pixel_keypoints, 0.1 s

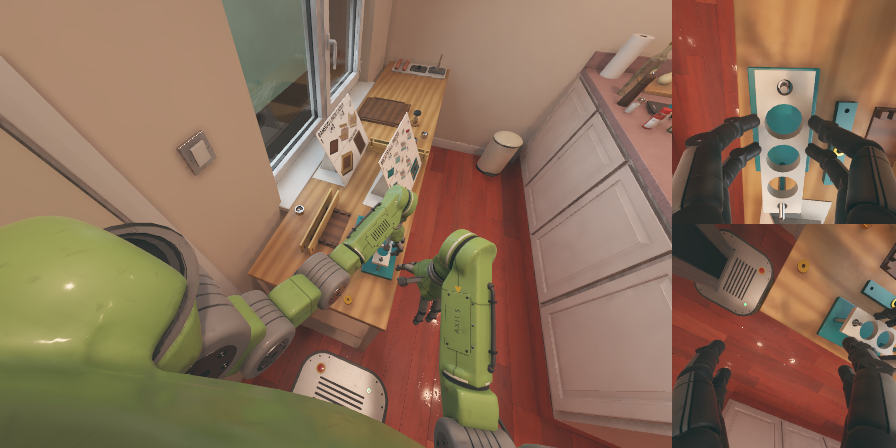R 215 189 624, -10 53 84, -18 -84 51, 126, tips 18 -74 147, 18 74 147, -18 74 147, -18 -74 147. L 178 84 831, 0 58 81, -95 -26 18, 51, tips 18 33 146, 18 -34 146, -18 -34 146, -18 33 146. Base. Camera 1608, 0 -59 -81

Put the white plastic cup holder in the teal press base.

R595579500585641500567563500 L552511524538533520553539523t500474492i500537487m500537487r500463487 B500500500
